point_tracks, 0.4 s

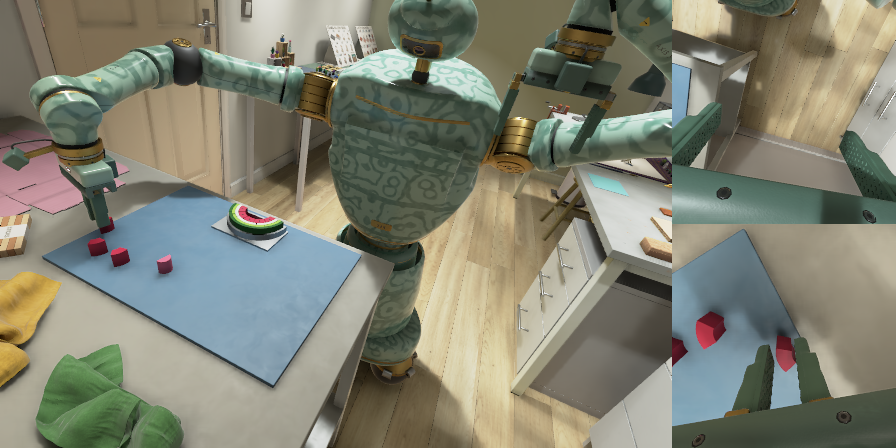R -455 -14 653, -15 82 55, -77 -44 46, 21. L 331 -145 559, -14 82 55, 93 30 -21, 110. Base. Camera 1218, 15 -82 -55
0: (81.4, 157.6, 0.587)
1: (102.8, 220.3, 0.644)
2: (93.1, 211.1, 0.662)
10: (575.5, 55.1, 0.493)
11: (579.0, 145.1, 0.546)
12: (495.7, 125.4, 0.572)
base: (0.000, 0.000, 0.000)

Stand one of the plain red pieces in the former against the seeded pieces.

0: (80.9, 157.3, 0.587)
1: (101.4, 219.0, 0.645)
2: (93.8, 211.9, 0.660)
10: (575.6, 55.2, 0.493)
11: (579.2, 145.1, 0.546)
12: (495.9, 125.4, 0.572)
